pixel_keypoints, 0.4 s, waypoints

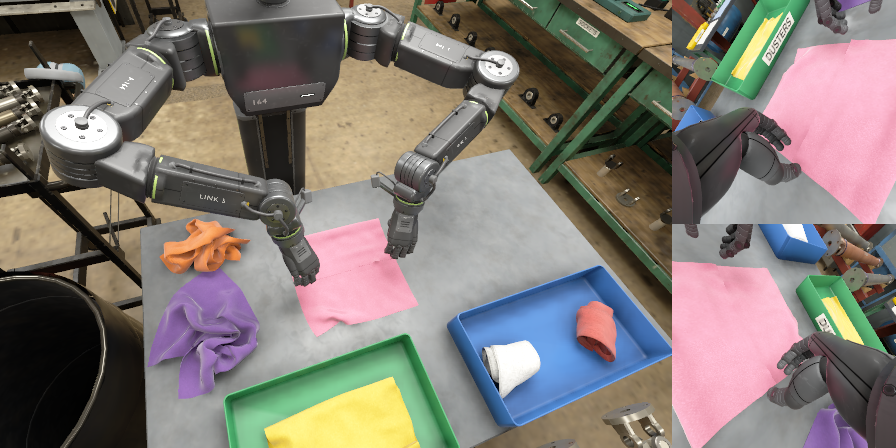R -78 95 740, -24 39 89, 66 74 -14, 27, tips 13 20 105, 18 59 105, 4 59 105, -10 60 102, -23 61 92. L 130 43 794, -5 34 94, 12 -93 35, 27, tips 13 -20 105, 18 -59 106, 4 -59 105, -11 -59 102, -23 -61 91. Base. Camera 1563, 8 -55 -83

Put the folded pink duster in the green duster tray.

R455478577452513564461531552t500500500i500500500m499500500r500500500l500499501 L551446580540477562542503547t500500500i500500500m500500500r500500500l500500500 B500500500
